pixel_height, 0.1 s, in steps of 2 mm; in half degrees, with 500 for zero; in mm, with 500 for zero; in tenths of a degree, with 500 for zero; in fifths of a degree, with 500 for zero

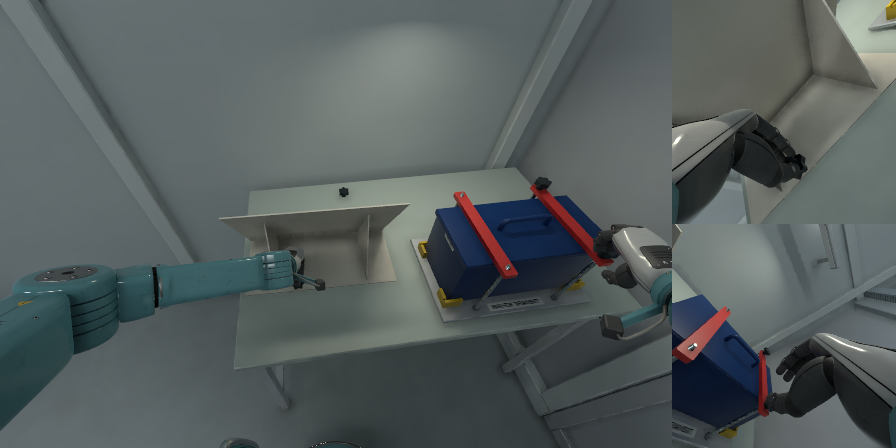R 463 411 286, 33 85 42, 6 -46 89, 30, tips 15 24 124, 21 69 125, 4 69 125. L -99 653 402, 0 100 0, -1 0 -100, 9, tips 15 -32 124, 22 -56 125, 4 -57 125. Base. Head 3 48. Camera 1437, 0 74 67, 100 0 0

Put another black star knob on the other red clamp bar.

R602260513500498502507t500494500i500506500m500506500 L297277392500500500491t501491498i499506498m500503499 B500500500 E500500
